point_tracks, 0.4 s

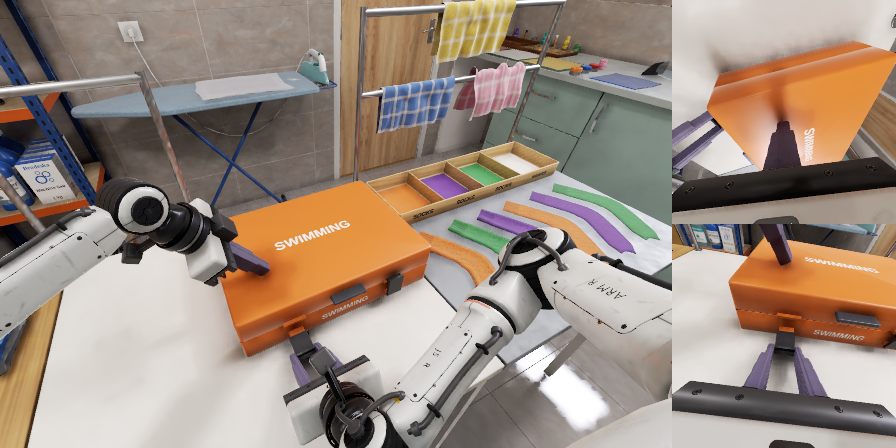R -51 239 553, -36 2 93, 89 -29 35, 36. L -143 82 584, 39 41 83, -44 -71 56, 0. Base. Head -24 40. Camera 1361, 0 -77 -64
0: (329.3, 388.0, 0.441)
1: (292.1, 362.8, 0.543)
2: (320.8, 349.0, 0.563)
10: (214.6, 244.3, 0.485)
11: (258.2, 262.3, 0.590)
12: (261.4, 270.5, 0.579)
base: (0.000, 0.000, 0.000)
head: (-0.420, 0.699)

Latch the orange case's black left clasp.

0: (328.1, 382.6, 0.436)
1: (292.4, 359.4, 0.540)
2: (319.0, 346.8, 0.558)
10: (215.6, 246.7, 0.489)
11: (258.3, 264.0, 0.594)
12: (262.0, 273.7, 0.581)
base: (0.000, 0.000, 0.001)
